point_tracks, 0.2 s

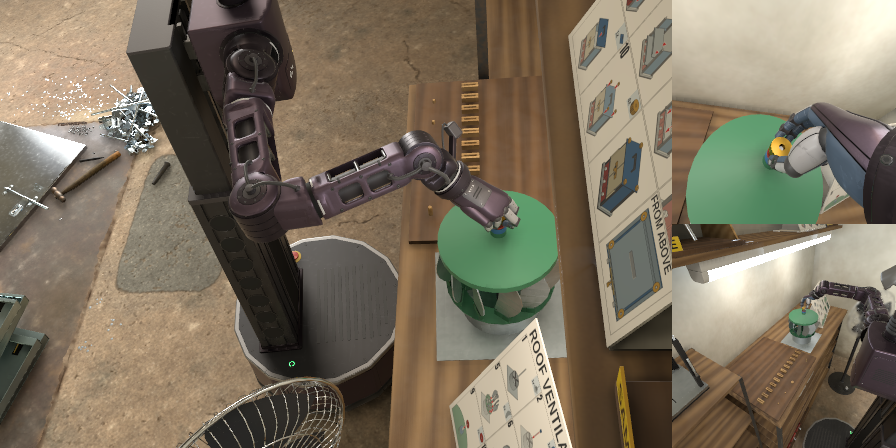R 273 -15 1349, 34 38 86, 80 37 -47, 22, tips 14 22 104, 20 56 105, 5 57 105, -8 33 49, -18 33 45. Base. Camera 1356, -18 -61 -77
0: (484.2, 183.9, 1.245)
1: (485.8, 209.5, 1.359)
2: (507.9, 218.4, 1.339)
3: (0.014, 0.022, 0.104)
4: (0.020, 0.056, 0.105)
5: (0.005, 0.057, 0.105)
6: (-0.008, 0.033, 0.049)
7: (-0.018, 0.033, 0.045)
base: (0.000, 0.000, 0.000)

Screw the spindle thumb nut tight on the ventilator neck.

0: (469.6, 185.4, 1.255)
1: (489.0, 206.6, 1.361)
2: (503.6, 221.9, 1.336)
3: (0.014, 0.021, 0.104)
4: (0.019, 0.056, 0.105)
5: (0.006, 0.057, 0.105)
6: (-0.009, 0.034, 0.049)
7: (-0.017, 0.033, 0.045)
